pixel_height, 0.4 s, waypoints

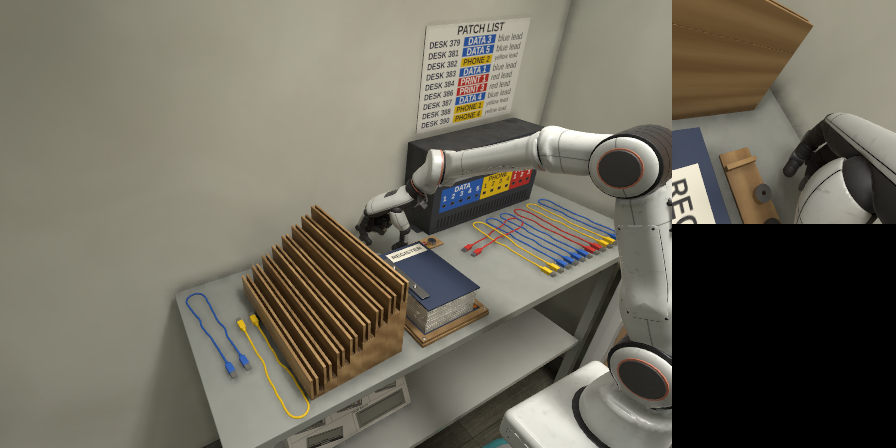R 123 657 937, 0 100 1, -91 0 42, 37, tips 21 27 167, 22 107 170, 9 62 105, -14 57 93, -30 55 85. Base. Camera 705, -1 53 85, 100 1 0

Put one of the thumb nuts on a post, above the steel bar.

R380247036499491501483t502510487i502488486m500499499r500501500l500500499 B500500500
